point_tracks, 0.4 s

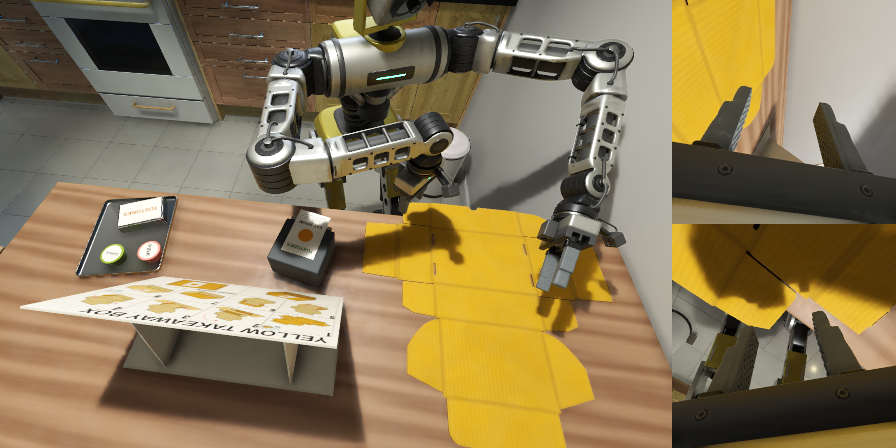R 182 -55 725, 3 52 85, -72 61 -34, 50. L 406 110 564, -44 88 -18, -20 -29 -94, 57. Base. Camera 660, 1 -53 -85
0: (420.4, 166.3, 0.622)
1: (419.0, 191.9, 0.737)
2: (400.7, 208.7, 0.713)
10: (570.1, 225.3, 0.585)
11: (561.1, 279.1, 0.528)
12: (541.6, 283.5, 0.600)
base: (0.000, 0.000, 0.000)

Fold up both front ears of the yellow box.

0: (419.9, 166.5, 0.639)
1: (423.0, 198.6, 0.740)
2: (400.5, 201.6, 0.740)
10: (579.6, 209.9, 0.600)
11: (532.0, 253.2, 0.613)
12: (541.3, 258.8, 0.655)
